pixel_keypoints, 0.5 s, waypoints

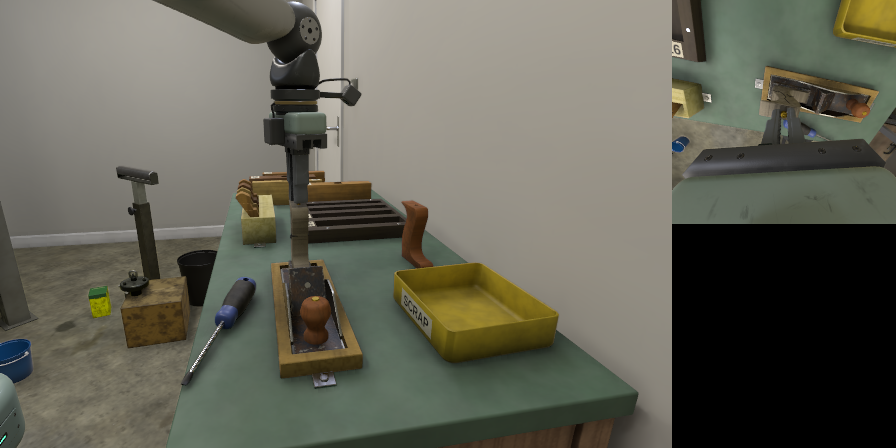R -58 -46 601, 0 95 30, 46 26 -85, 9. Camera 287, 0 -95 -30

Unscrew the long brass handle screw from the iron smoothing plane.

R459334500449453492474456508
